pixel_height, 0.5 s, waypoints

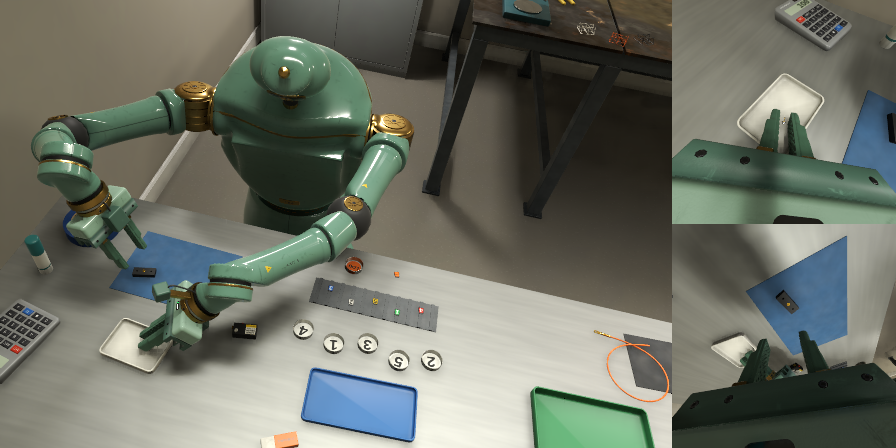R -306 812 637, 35 93 -9, 43 -8 90, 42. L -253 887 498, -73 66 -18, -14 11 98, 13. Camera 908, 8 73 68, 99 -10 0

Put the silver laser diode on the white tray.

L150333037
